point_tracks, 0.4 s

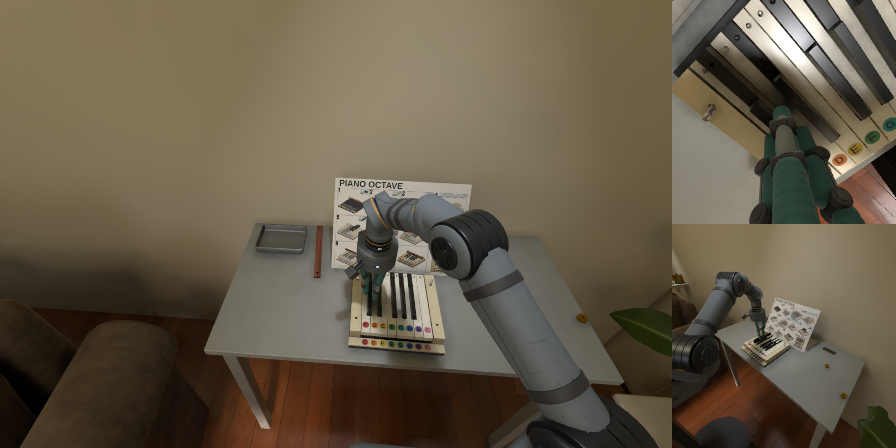R 102 191 873, 0 74 68, 100 6 -7, 18. Base. Camera 799, 0 -75 -67
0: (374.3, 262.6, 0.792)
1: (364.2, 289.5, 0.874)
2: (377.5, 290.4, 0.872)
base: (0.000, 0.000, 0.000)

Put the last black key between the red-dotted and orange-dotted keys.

0: (374.1, 265.1, 0.798)
1: (365.3, 291.5, 0.880)
2: (376.0, 292.3, 0.878)
